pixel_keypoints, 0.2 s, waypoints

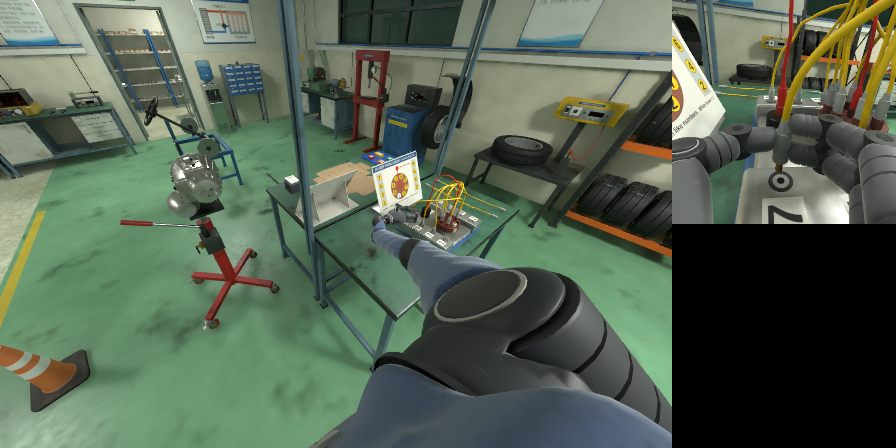R 464 -78 1341, 86 -26 43, 50 53 -68, 8, tips 0 -17 158, 15 13 159, -15 14 160. Base. Head -40 39. Camera 1731, 0 -77 -64

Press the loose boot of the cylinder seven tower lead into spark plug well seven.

R561487501575479498577481507t500517490i500485492m500485492 B500500500 E501500
